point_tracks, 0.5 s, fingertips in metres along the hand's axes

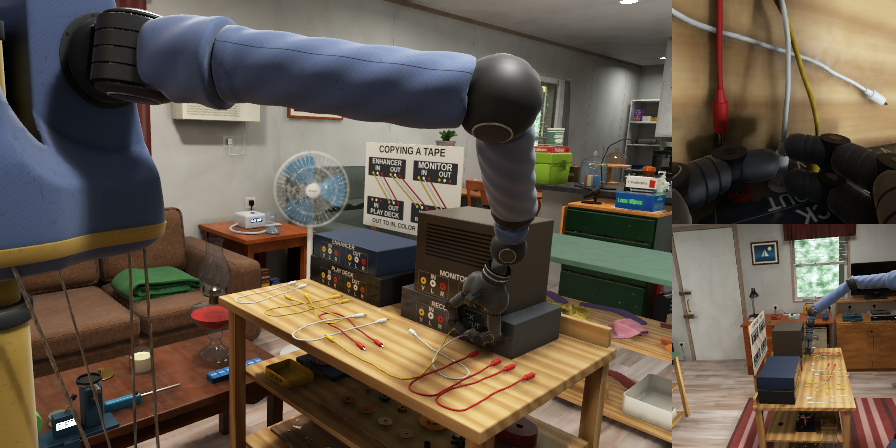R 321 268 1287, -22 82 53, -60 -54 58, 3, tips 0 -15 159, 15 9 160, -15 11 161. Base. Camera 1319, 3 -98 -18
0: (483.4, 295.6, 1.223)
1: (468.9, 335.0, 1.281)
2: (461.9, 328.8, 1.294)
3 thumb: (0.000, -0.015, 0.159)
4 index: (0.015, 0.009, 0.160)
5 middle: (-0.015, 0.011, 0.161)
base: (0.000, 0.000, 0.000)

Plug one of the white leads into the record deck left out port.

0: (478.2, 300.9, 1.219)
1: (466.6, 341.0, 1.276)
2: (456.3, 331.6, 1.296)
3 thumb: (0.000, -0.019, 0.158)
4 index: (0.015, 0.017, 0.160)
5 middle: (-0.015, 0.018, 0.160)
